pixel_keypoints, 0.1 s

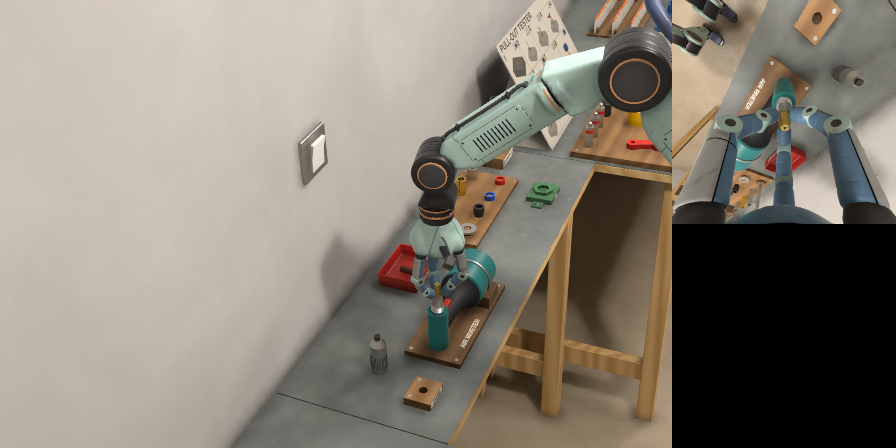R 182 113 1672, 7 84 54, -93 -15 35, 15, tips 0 -15 146, 14 8 146, -13 7 146. Base. Camera 1983, -8 -84 -54

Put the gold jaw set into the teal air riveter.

R599504497616592495582583500t500486500i513507500m486508500
